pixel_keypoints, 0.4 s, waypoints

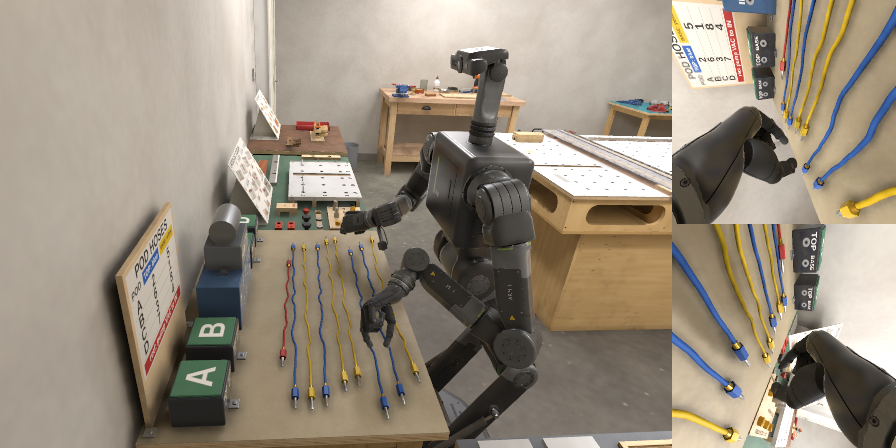R 54 31 1593, -7 26 96, -100 -1 -6, 14, tips 15 27 124, 15 67 126, 6 43 74, -10 40 66, -22 39 59. L 102 286 1061, 2 91 -40, 100 1 8, 13, tips 15 -27 124, 16 -67 126, 7 -44 74, -10 -40 66, -21 -39 60. Base. Camera 784, 5 -90 -43

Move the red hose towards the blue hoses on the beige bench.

R478504443484520446471519446t500500500i500500500m500500500r500500499l500500500 L486587501493659504477658504t500500500i500499500m500500499r500500500l500500500 B500500500
